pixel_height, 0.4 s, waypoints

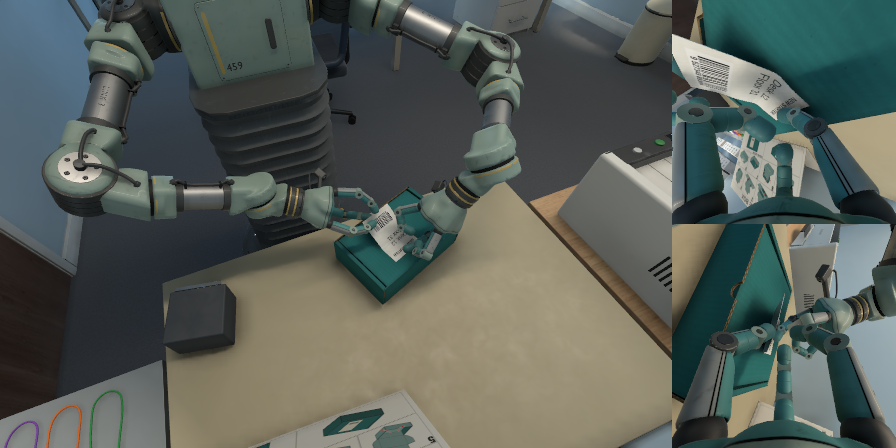R 31 574 430, 94 35 -1, 29 -79 -54, 20, tips 0 -21 147, 14 8 147, -14 8 146. L 111 617 375, -55 81 -20, 76 58 28, 10, tips 0 -1 146, 16 -9 108, -17 -9 109. Base. Camera 704, -6 81 58, 100 7 0

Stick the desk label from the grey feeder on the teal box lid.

R343220155501479493497t500504499i500500500m500500500 L407247083501500499507t500512505i500500500m500500500 B500500500
